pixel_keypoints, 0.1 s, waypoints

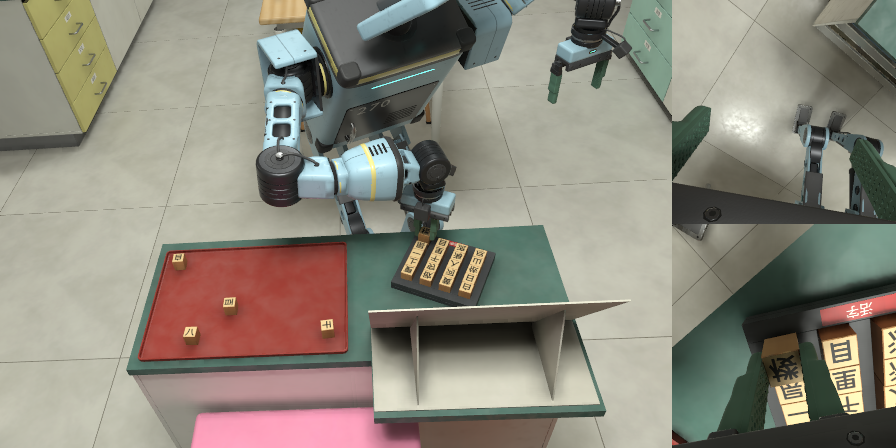R 208 18 1371, 6 70 71, 90 27 -35, 25. L 541 -304 1339, 8 70 71, -91 33 -23, 110. Base. Camera 1056, -8 -70 -71

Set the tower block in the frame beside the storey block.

R589455499584510496591513503 L747226500 B500500500
